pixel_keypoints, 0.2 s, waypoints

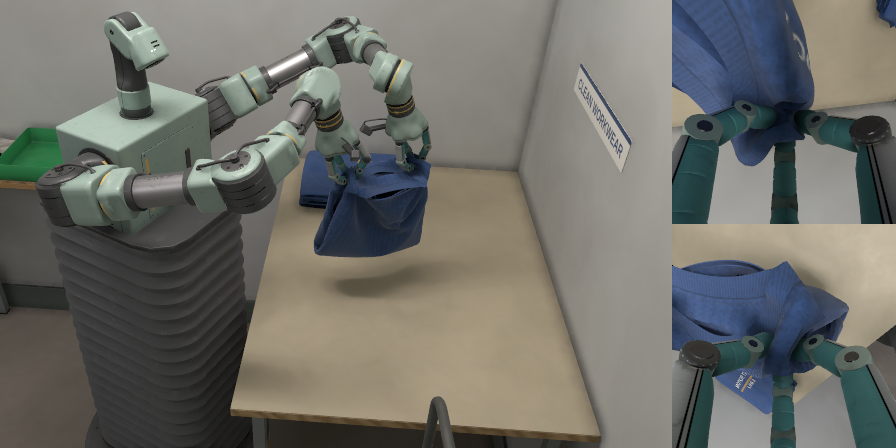R 30 -107 1459, 27 68 68, -96 17 22, 9, tips 0 -16 144, 7 6 143, -12 5 143. L 184 -147 1523, 28 68 68, -44 -54 71, 8, tips 0 17 144, 16 -5 143, -1 0 144. Base. Camera 1936, 4 -81 -58

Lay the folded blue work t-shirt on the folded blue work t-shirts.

R507367496530422499516429499t500522487i477485479m524488483 L572341504580393507589403505t500481489i472512482m528515474 B499500500
